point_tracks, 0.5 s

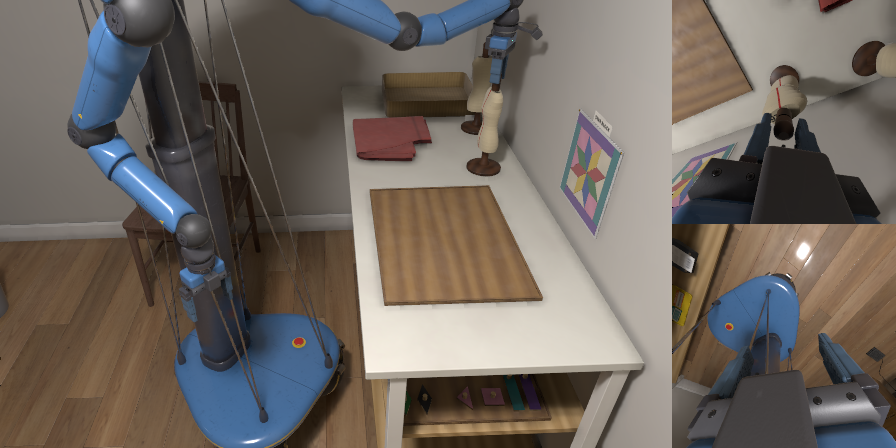R -309 197 1305, 3 81 58, -70 43 -57, 94. L 478 -437 1573, 3 81 58, 53 -51 68, 36. Base. Camera 1683, -3 -81 -58
0: (200.8, 265.7, 1.235)
1: (228.1, 291.4, 1.337)
2: (189.4, 315.5, 1.272)
10: (503.0, 34.1, 1.503)
11: (499.6, 72.5, 1.592)
12: (493.5, 78.5, 1.554)
base: (0.000, 0.000, 0.000)

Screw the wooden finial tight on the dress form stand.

0: (200.8, 265.8, 1.235)
1: (228.2, 291.5, 1.337)
2: (189.4, 315.5, 1.272)
10: (503.0, 34.3, 1.503)
11: (499.7, 73.6, 1.586)
12: (493.4, 77.7, 1.560)
